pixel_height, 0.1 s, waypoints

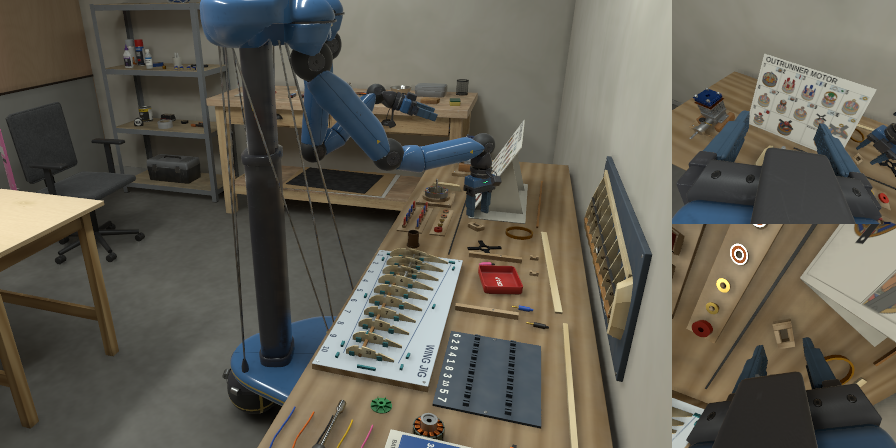R 455 687 1682, 0 100 0, 87 0 49, 52. L 352 442 2053, 94 34 -6, -7 0 -100, 94. Base. Camera 752, -1 40 92, 100 2 0

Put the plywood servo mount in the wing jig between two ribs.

R477211061500500500501 L431113310500500500500 B500499500
